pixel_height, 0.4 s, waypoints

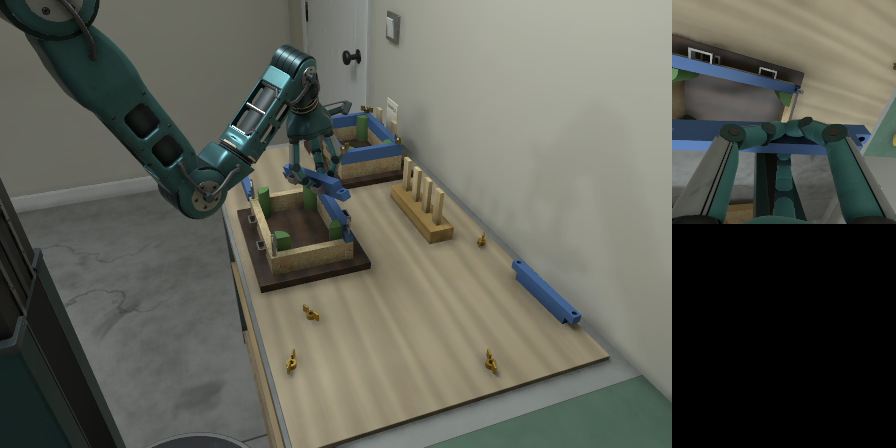R -37 493 897, 19 97 -14, 4 -15 -99, 11, tips 0 -7 148, 8 5 148, -21 12 154. Base. Camera 709, -1 56 83, 100 2 0

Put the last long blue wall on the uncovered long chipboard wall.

R268191174514530538489t500506496i488493492m528484484 B500500500
